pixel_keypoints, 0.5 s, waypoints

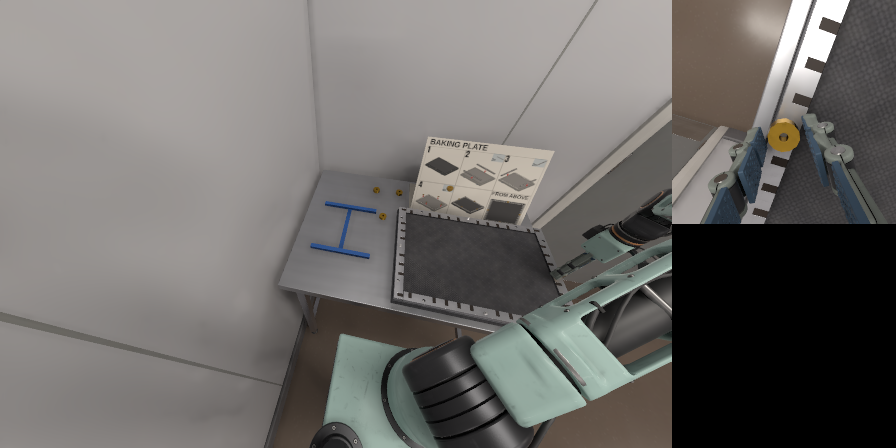R 704 143 689, -1 62 78, -93 28 -23, 39. Base. Head 12 52. Camera 715, 0 -62 -79

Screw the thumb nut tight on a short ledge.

R762538500728566495723569508 B500500500
